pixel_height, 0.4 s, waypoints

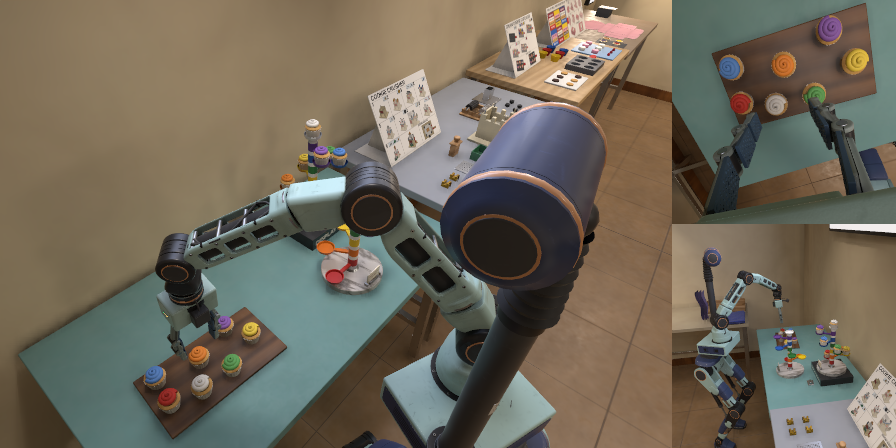R -273 806 543, -7 99 8, 71 -1 71, 66. Base. Camera 996, 3 64 76, 100 -4 0

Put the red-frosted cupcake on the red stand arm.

R172377125504443509500 B500500500
